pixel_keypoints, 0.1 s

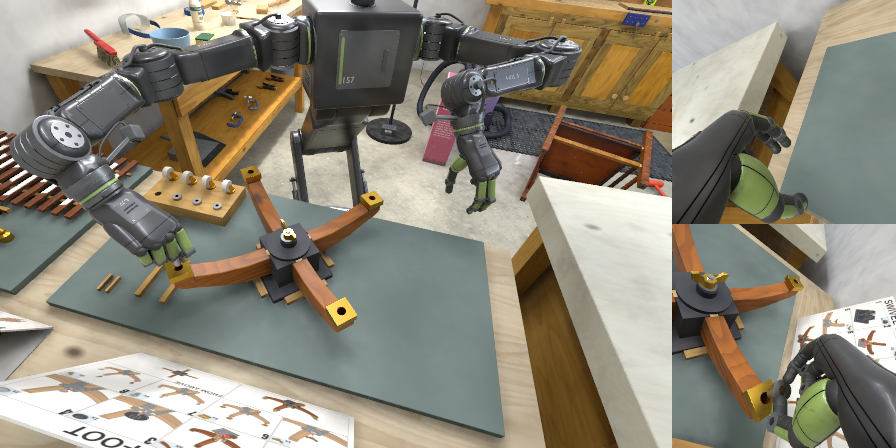R -284 56 543, -6 69 72, 92 31 -22, 8, tips 19 31 108, 18 62 109, 6 45 63, -10 43 56, -22 42 50. L 280 -59 700, -7 69 72, -51 -64 57, 56, tips 15 -12 125, 24 -82 125, 7 -83 125, -10 -40 66, -21 -39 59. Base. Camera 1385, 7 -69 -72

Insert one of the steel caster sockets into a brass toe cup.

R311479503331547505341554509t504527481i507473479m500500500r500500500l500501499 L645390500610444503637477497t500500500i500499500m500500500r500500500l500500499 B500500500
